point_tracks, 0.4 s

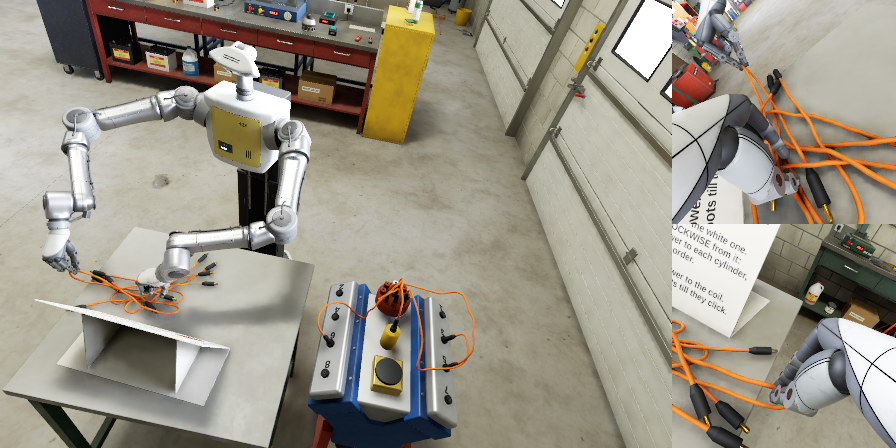R -885 156 1329, 10 76 64, -13 65 -75, 0, tips 17 42 135, 18 54 135, 7 48 67, -11 47 60. L -617 237 1352, -15 74 66, 97 23 -4, 11, tips 15 -32 134, 17 -70 135, 7 -48 80, -11 -43 71. Base. Camera 1200, 14 -73 -66
0: (53.5, 243.3, 1.252)
1: (75.0, 267.0, 1.336)
2: (71.3, 271.4, 1.321)
3: (0.017, 0.042, 0.135)
4: (0.018, 0.054, 0.135)
5: (0.007, 0.048, 0.067)
6: (-0.011, 0.047, 0.060)
10: (149.6, 269.0, 1.273)
11: (159.6, 293.1, 1.351)
12: (151.2, 291.0, 1.353)
13: (0.015, -0.032, 0.134)
14: (0.017, -0.070, 0.135)
15: (0.007, -0.048, 0.080)
16: (-0.011, -0.043, 0.071)
base: (0.000, 0.000, 0.000)

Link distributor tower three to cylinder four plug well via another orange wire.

0: (53.4, 243.3, 1.252)
1: (74.9, 267.1, 1.336)
2: (71.2, 271.4, 1.321)
3: (0.022, 0.079, 0.116)
4: (0.026, 0.020, 0.115)
10: (149.9, 270.5, 1.279)
11: (160.2, 294.5, 1.357)
12: (151.7, 292.4, 1.359)
13: (0.016, -0.032, 0.134)
16: (-0.011, -0.044, 0.071)
